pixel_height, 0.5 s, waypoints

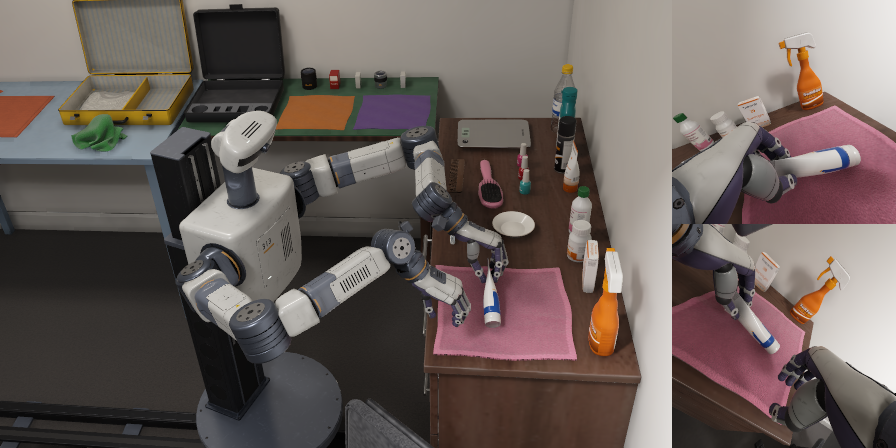R 143 1164 1216, 0 100 0, 99 0 -14, 34, tips 15 23 124, 21 71 125, 4 71 125, -12 72 122, -28 74 109. L 267 1179 1345, 14 91 -38, -98 19 10, 9, tips 15 -30 125, 21 -55 126, 4 -54 125, -12 -51 122, -28 -50 109. Base. Camera 1240, -5 60 80, 100 8 0

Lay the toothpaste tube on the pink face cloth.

R444313074t500500500i500500500m500499500r500500500l500500500 L490282035498500475491t500482495i498511496m500505498r501504498l500500500
